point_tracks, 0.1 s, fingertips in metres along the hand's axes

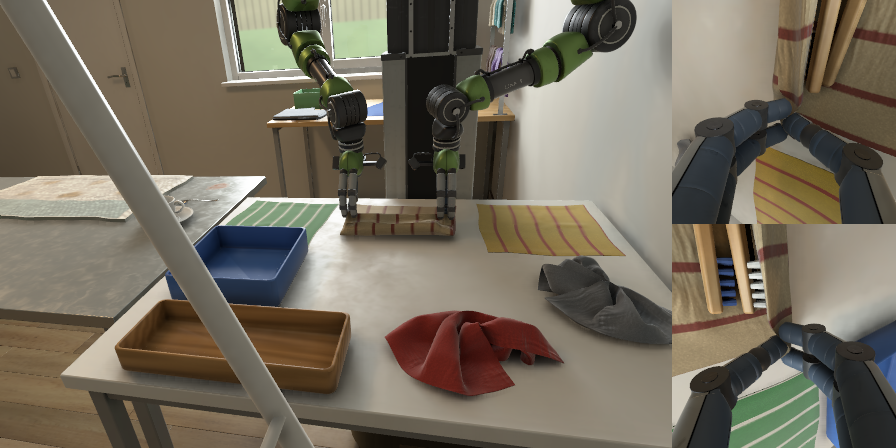R 33 -31 1002, -4 99 -10, -23 -10 -97, 0, tips 0 -6 145, 12 5 146, -12 4 146. L 248 -25 951, -3 99 -9, 23 10 97, 0, tips 0 7 144, 12 -3 146, -12 -3 146. Base. Camera 451, -7 -90 -42
0: (350.6, 160.6, 1.014)
1: (349.6, 210.6, 1.012)
2: (348.0, 209.5, 0.992)
3 thumb: (0.000, -0.006, 0.145)
4 index: (0.012, 0.005, 0.146)
5 middle: (-0.012, 0.004, 0.146)
10: (445.2, 159.6, 0.962)
11: (444.7, 212.4, 0.960)
12: (444.9, 211.2, 0.941)
13 thumb: (0.000, 0.007, 0.144)
14 index: (0.012, -0.003, 0.146)
15 middle: (-0.012, -0.003, 0.146)
base: (0.000, 0.000, 0.000)

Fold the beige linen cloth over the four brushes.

0: (350.8, 161.2, 1.020)
1: (349.8, 210.9, 1.016)
2: (348.1, 209.6, 0.996)
3 thumb: (0.000, 0.019, 0.130)
4 index: (0.012, -0.015, 0.136)
5 middle: (-0.012, -0.014, 0.136)
10: (445.4, 160.5, 0.968)
11: (444.9, 212.8, 0.964)
12: (445.1, 211.5, 0.944)
13 thumb: (0.000, -0.016, 0.130)
14 index: (0.012, 0.015, 0.136)
15 middle: (-0.012, 0.015, 0.136)
